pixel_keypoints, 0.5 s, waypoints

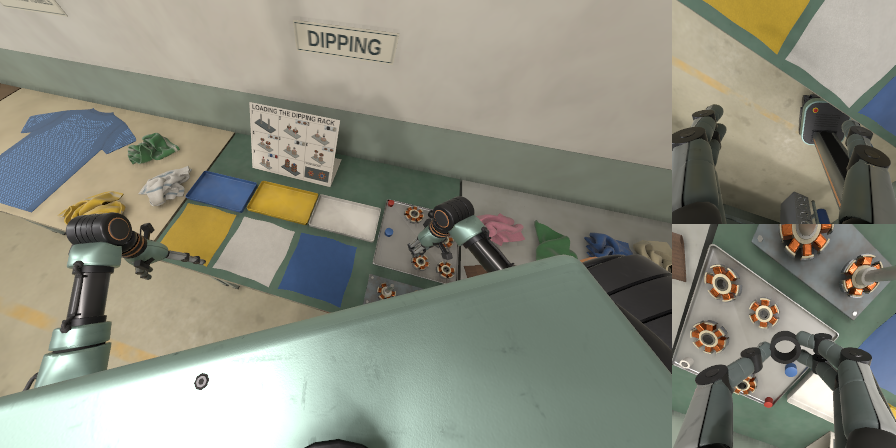R 291 85 763, 0 48 88, -94 31 -16, 25, tips 0 -21 145, 12 21 146, -12 20 146. L -478 127 661, 0 48 87, 97 -20 11, 126, tips 0 75 145, 12 -74 147, -12 -74 147. Base. Camera 874, 0 -48 -88

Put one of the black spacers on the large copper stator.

R613588389600601400591604407t500510497i500493498m500492498 L308540500 B500500500
